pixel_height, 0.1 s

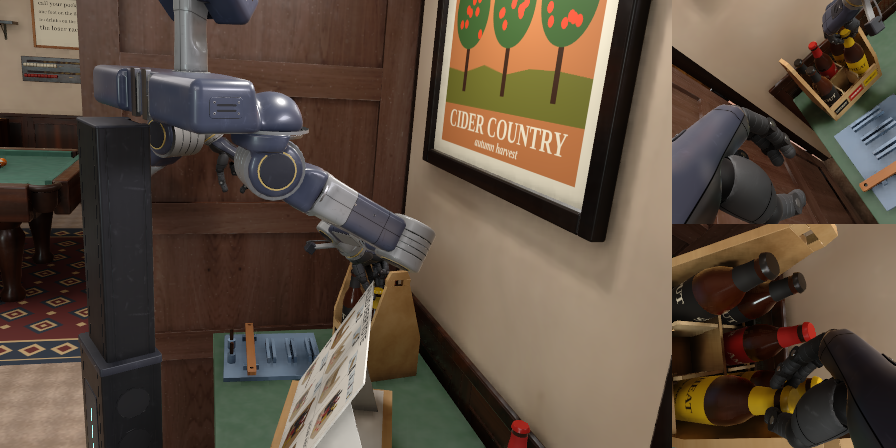R 133 561 1388, 38 91 -15, 42 -2 91, 19, tips 15 30 124, 24 61 125, 6 67 126, -10 43 56, -22 42 51. L -259 346 1562, 1 100 -1, -99 0 -11, 31, tips 15 -24 125, 24 -70 125, 7 -70 125, -10 -40 66, -22 -39 59. Base. Camera 788, 2 27 96, 100 -6 0

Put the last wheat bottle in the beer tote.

R374292227500500500506t500496500i500504500m501504500r500499500l500500500 L233186443500500500499t500500500m500501500r500500500l500500500 B500500500
